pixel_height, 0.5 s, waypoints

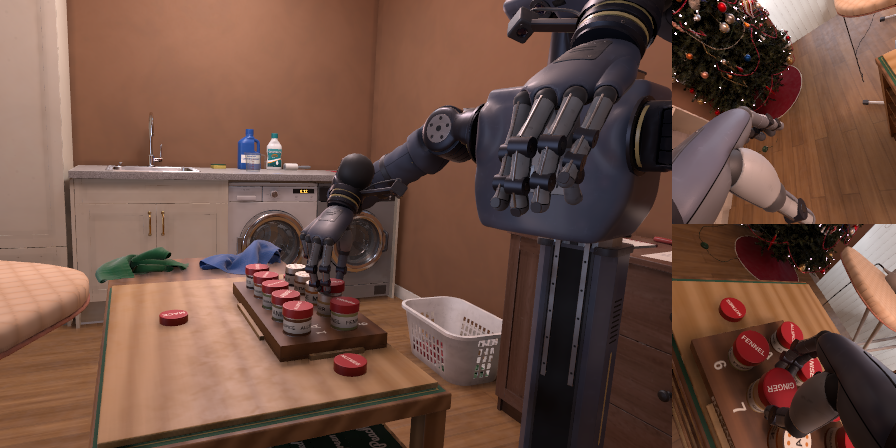R 1 239 847, 1 100 -2, -52 -1 -85, 41, tips 15 18 124, 24 74 125, 6 74 125, -10 43 56, -22 41 51. L 182 33 421, 0 100 0, 76 0 65, 96, tips 15 12 123, 21 -106 124, 4 -106 125, -13 -107 122, -28 -104 102. Base. Camera 334, 1 16 99, 100 -4 0

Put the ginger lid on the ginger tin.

R329289080500500501485t505544483i497477494m499478491r500499500l501499500 L543193302 B500500500
